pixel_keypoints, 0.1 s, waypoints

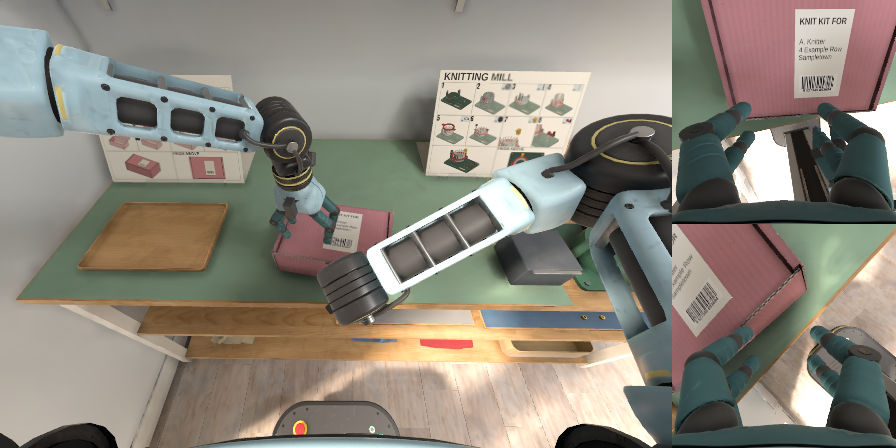R 38 132 520, 9 26 96, 63 73 -25, 59, tips 19 -39 131, 19 35 132, -19 35 131, -19 -35 132. L -54 9 519, 9 61 79, 97 13 -20, 68, tips 18 43 131, 19 -42 131, -19 -42 131, -19 42 131. Base. Head 0 51. Camera 1363, 0 -63 -78

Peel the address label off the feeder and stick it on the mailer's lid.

R531594441510570459546626448t500486499i500508500m500508500r500492500 L438432505478503495435496504t500500500i500499500m500499500r500501500 B500500500
